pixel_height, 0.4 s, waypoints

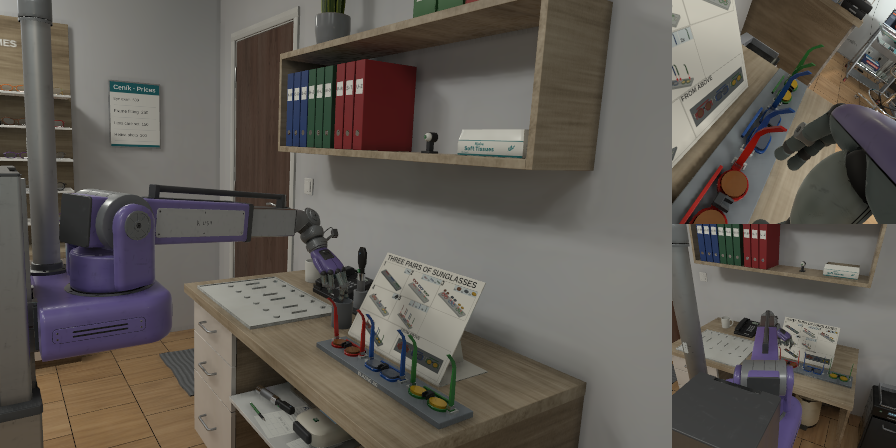R 19 428 1456, 13 99 8, 54 0 -84, 55, tips 15 12 122, 24 82 123, 7 82 123, -9 31 78, -18 32 70. Base. Camera 618, 1 15 99, 100 -4 0

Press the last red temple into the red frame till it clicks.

R334292187501499500501t500500500i500500500m500500500r500500499l500500501 B500500500
